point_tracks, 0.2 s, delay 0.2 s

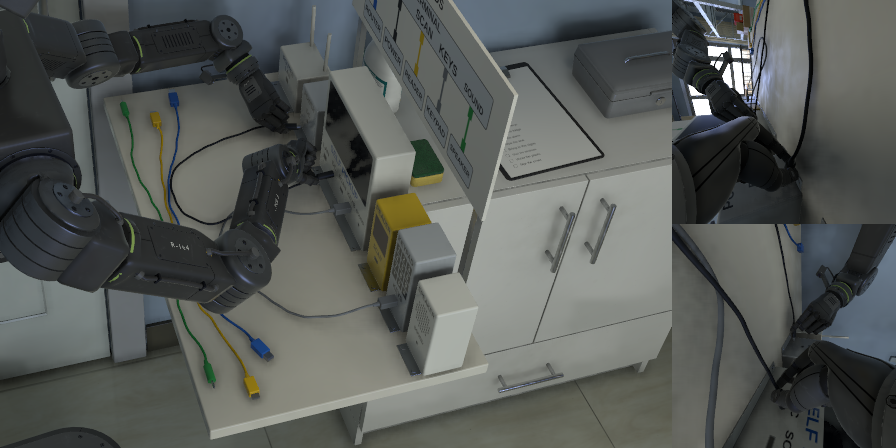R -43 -83 1991, 60 37 71, -33 -70 64, 0, tips 12 31 105, 13 49 105, 6 37 62, -8 34 55, -18 32 50. L -100 -186 2119, 62 46 63, -15 -72 67, 2, tips 13 -28 105, 13 -48 106, 5 -37 61, -8 -33 53, -18 -32 48. Base. Camera 2263, 9 -69 -72
0: (267.6, 148.1, 1.906)
1: (312.8, 179.8, 1.985)
2: (309.2, 172.3, 1.998)
3: (0.012, 0.031, 0.105)
4: (0.013, 0.049, 0.105)
5: (0.006, 0.037, 0.062)
6: (-0.008, 0.034, 0.055)
7: (-0.018, 0.032, 0.050)
10: (239.1, 90.8, 2.043)
11: (281.4, 120.7, 2.126)
12: (282.9, 128.5, 2.111)
13: (0.013, -0.028, 0.105)
14: (0.013, -0.048, 0.106)
15: (0.005, -0.037, 0.061)
16: (-0.008, -0.033, 0.053)
17: (-0.018, -0.032, 0.048)
base: (0.000, 0.000, 0.000)

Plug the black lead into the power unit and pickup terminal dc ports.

0: (266.9, 148.0, 1.905)
1: (312.2, 179.7, 1.984)
2: (308.7, 172.2, 1.996)
3: (0.013, 0.041, 0.102)
4: (0.015, 0.039, 0.103)
5: (0.006, 0.037, 0.060)
6: (-0.008, 0.034, 0.053)
7: (-0.018, 0.033, 0.049)
10: (231.6, 95.0, 1.991)
11: (273.1, 120.5, 2.083)
12: (276.3, 127.4, 2.070)
13: (0.015, -0.041, 0.101)
14: (0.015, -0.037, 0.102)
15: (0.005, -0.037, 0.058)
16: (-0.008, -0.033, 0.051)
17: (-0.017, -0.033, 0.046)
base: (0.000, 0.000, -0.001)
